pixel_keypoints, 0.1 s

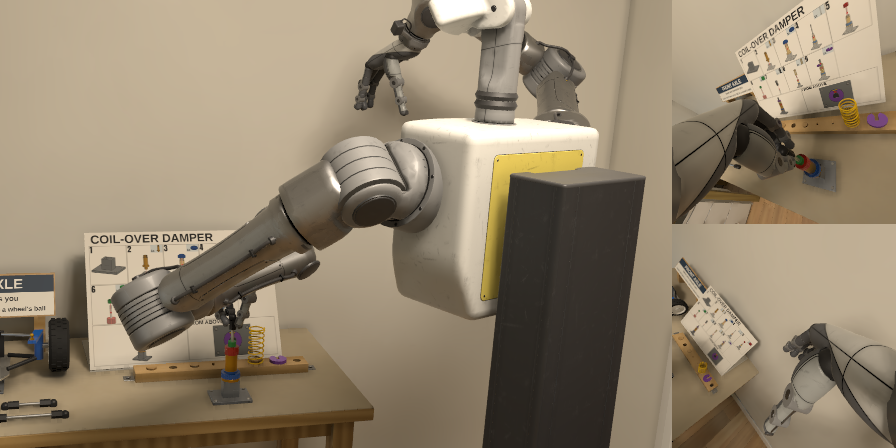R 93 -245 1869, -6 98 21, -65 -20 74, 104, tips 9 -10 133, 25 112 135, 7 113 135, -11 113 131. L -201 186 1762, -6 97 22, 81 18 -56, 9, tips 16 -37 134, 26 -62 136, 7 -63 135, -11 -43 71. Base. Camera 734, 6 -98 -21

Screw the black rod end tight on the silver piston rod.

R548236500t500500500 L400552500400641501394637500t501497500i499504500m500503500r500500500 B500500500
